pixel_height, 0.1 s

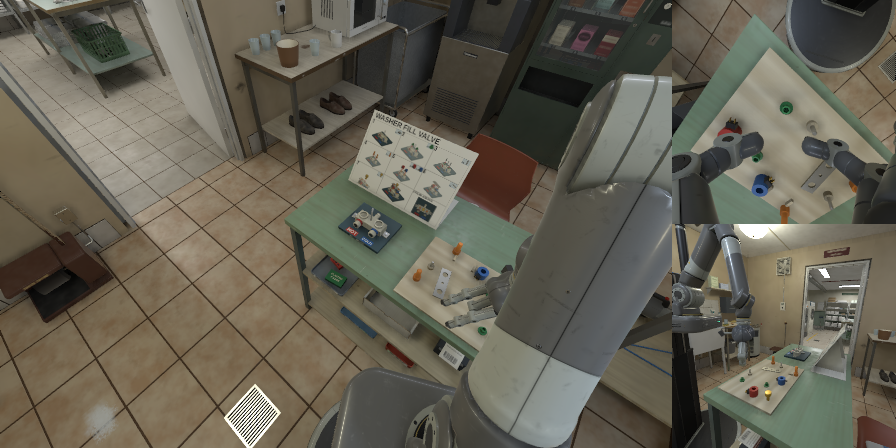R 425 770 304, 5 100 0, -100 5 2, 42, tips 0 -35 160, 30 124 157, 0 30 160, -30 124 157. Base. Camera 877, 0 78 63, 100 0 0

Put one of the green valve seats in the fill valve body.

R489321076501498499502t500498500i500501500m500500500r500501500 B500500500
